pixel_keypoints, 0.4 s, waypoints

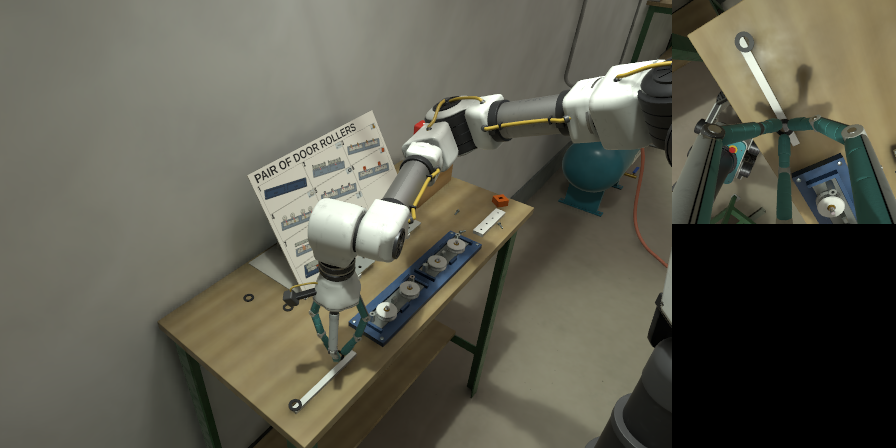R 3 239 940, 0 81 59, 14 -59 80, 10, tips 0 -9 200, 9 6 200, -12 7 200. Base. Camera 801, -1 -80 -60

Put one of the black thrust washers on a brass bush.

R555536599551609597551598587t500508497i493495497m509494497 B500500500
